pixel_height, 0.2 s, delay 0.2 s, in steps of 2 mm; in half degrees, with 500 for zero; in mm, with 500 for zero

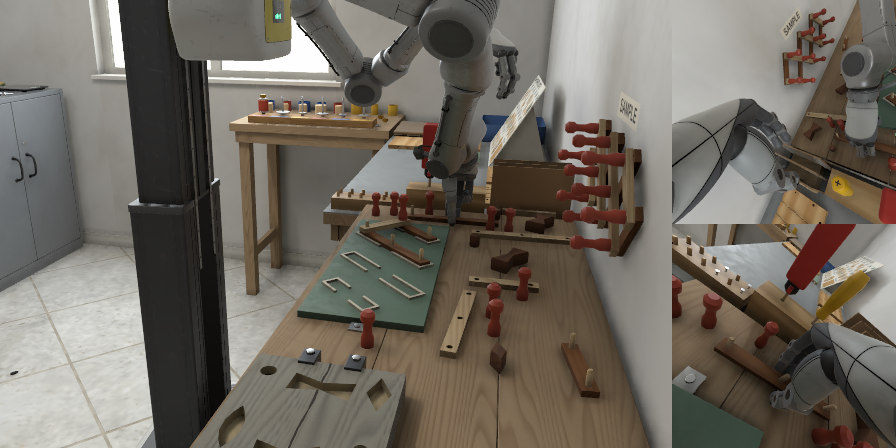R 263 429 1301, 0 100 -1, 26 1 97, 28, tips 14 25 135, 26 70 136, 7 69 135, -11 43 71. L 360 167 1428, 0 100 0, -59 0 80, 45, tips 14 -20 134, 26 -82 135, 7 -81 136, -11 -44 71. Camera 1275, 0 33 95, 100 0 0

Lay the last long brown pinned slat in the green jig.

R451216422500500500477t501511498i500493499m500493499r500501500 L491090554500500500500t500500500i500500500r500500500
